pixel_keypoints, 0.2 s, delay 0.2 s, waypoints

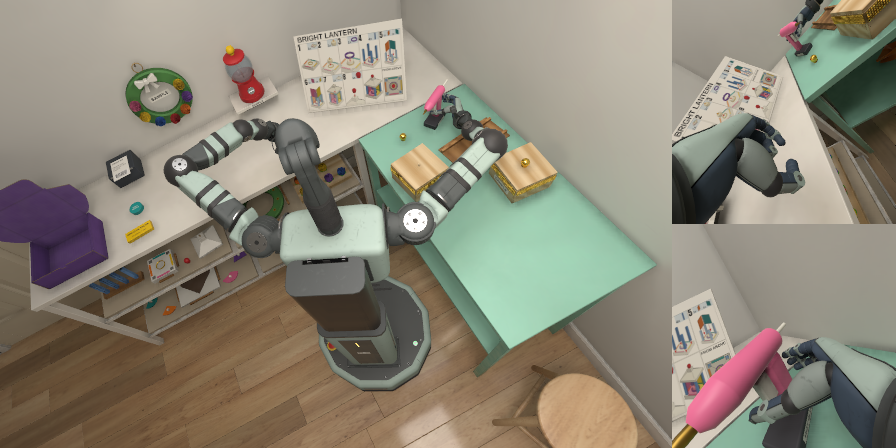R 382 -447 1412, -72 -27 64, 55 -78 30, 76, tips 13 -5 105, 17 84 106, 3 83 106, -10 84 102. L -137 -292 1391, 24 43 87, -69 70 -16, 14, tips 14 -21 90, 14 -58 92, 5 -37 62, -8 -33 55. Base. Camera 1173, -20 -46 -86

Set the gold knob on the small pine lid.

R644330483605341483618311486t500499500i500500500m500500500r500500500 L450348500460384501464378500t500500500i500500499m500500500r500500500 B500500500
